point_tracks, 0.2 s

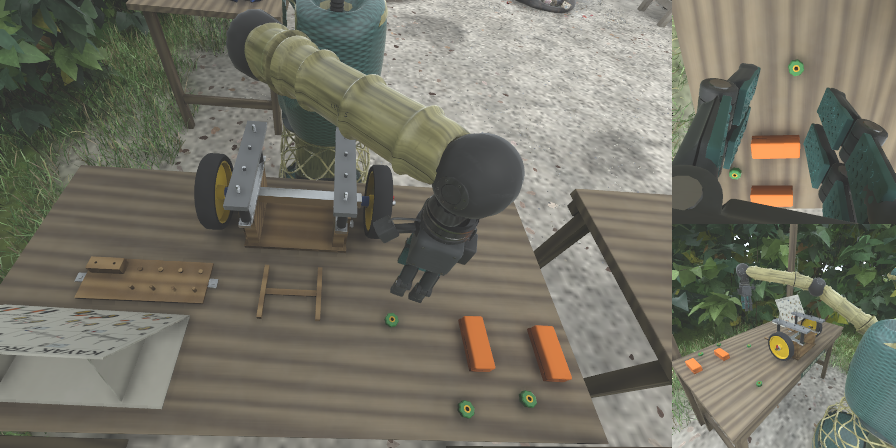R 123 83 514, -9 57 82, 31 -76 57, 47. Base. Camera 768, 8 -57 -82
0: (436.7, 233.9, 0.416)
1: (407.0, 292.1, 0.495)
2: (414.3, 257.2, 0.533)
base: (0.000, 0.000, 0.000)

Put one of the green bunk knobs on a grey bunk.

0: (429.2, 252.6, 0.472)
1: (404.7, 302.5, 0.551)
2: (410.0, 269.7, 0.589)
